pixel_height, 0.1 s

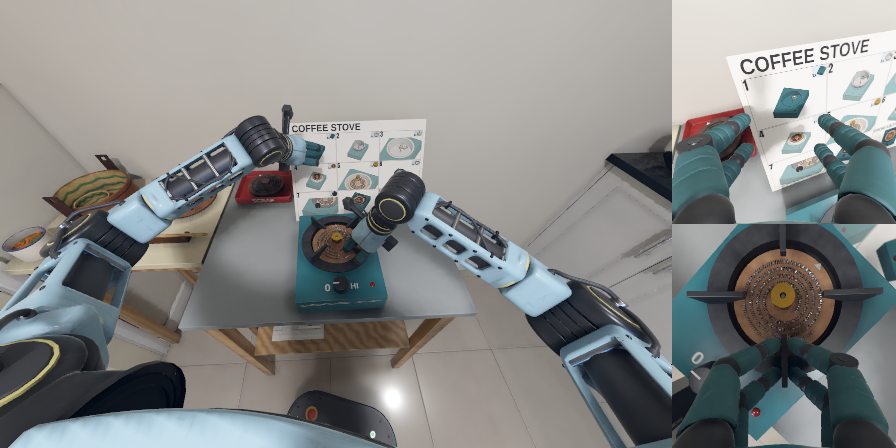R 55 459 325, -23 95 19, 66 1 75, 6, tips 19 -11 131, 19 12 131, -19 12 131, -19 -10 131. L -95 330 554, 19 58 80, 97 1 -23, 69, tips 18 43 131, 19 -43 131, -19 -43 131, -19 43 131. Base. Head 14 48. Camera 559, 0 74 67, 100 0 0

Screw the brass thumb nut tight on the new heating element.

R358237135504500504549t500472500i500528500m500528500r500473500 L300153229t500500500i500500500m500500500r500500500
